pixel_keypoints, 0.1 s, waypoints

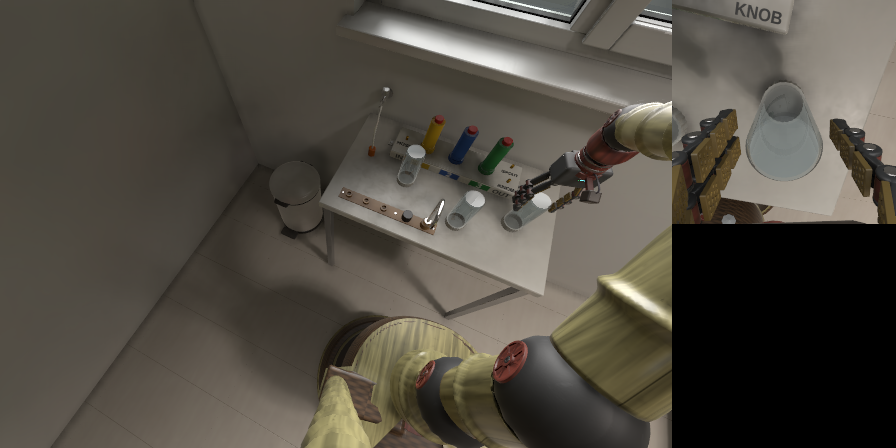R 541 -54 752, 0 43 90, 98 16 -8, 82. Base. Camera 1501, 0 -43 -90

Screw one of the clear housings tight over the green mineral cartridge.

R731431499684466498711472501 B500500500
